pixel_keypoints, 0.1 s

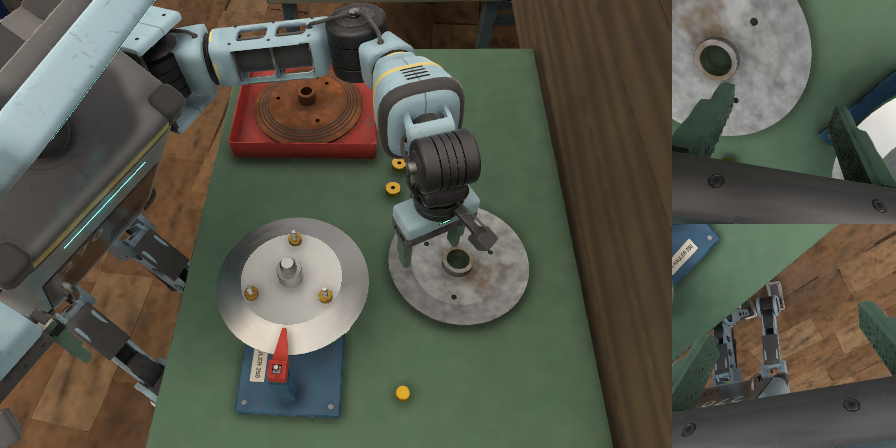R -298 179 535, 6 55 84, -49 74 -45, 110. L 144 37 832, 6 55 83, -91 37 -18, 74. Base. Camera 882, -6 -55 -84

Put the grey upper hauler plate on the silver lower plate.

R132707499 L623459557590544547636503553
